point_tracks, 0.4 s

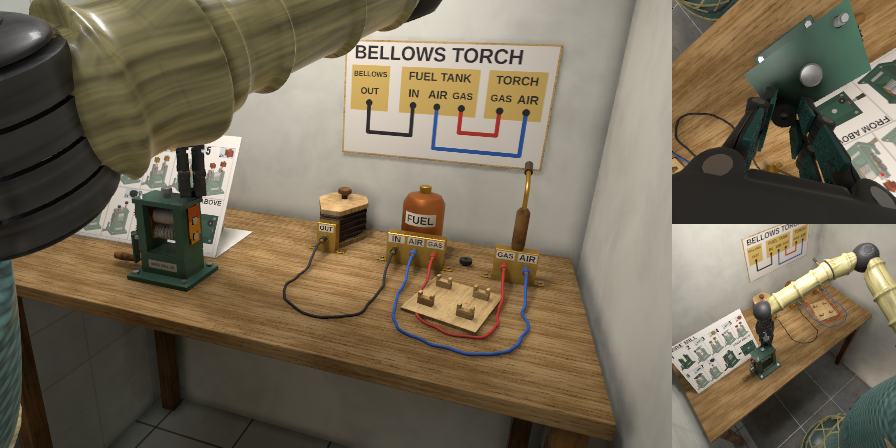R -297 -79 1003, -3 94 34, -36 -33 87, 27. Base. Camera 474, 3 -94 -34
0: (186.9, 125.8, 0.962)
1: (192.2, 187.5, 0.982)
2: (190.0, 181.6, 1.023)
base: (0.000, 0.000, 0.000)

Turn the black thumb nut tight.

0: (187.6, 125.5, 0.961)
1: (185.1, 186.3, 0.986)
2: (198.4, 182.2, 1.018)
